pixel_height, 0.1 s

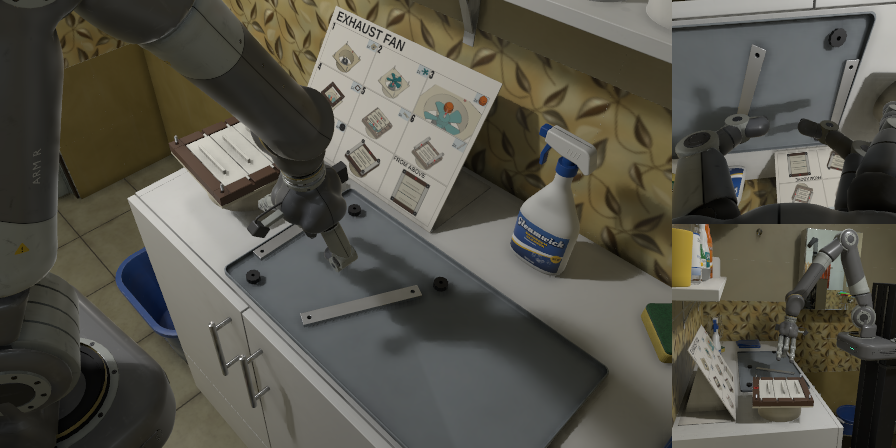R -34 693 640, 10 98 17, -59 -8 80, 34, tips 0 -30 158, 30 124 157, 0 28 160, -30 125 157. Camera 809, -1 71 70, 100 2 0

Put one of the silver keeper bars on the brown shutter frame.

R338257102496517507499t500500500i500500500m500500500r500500500
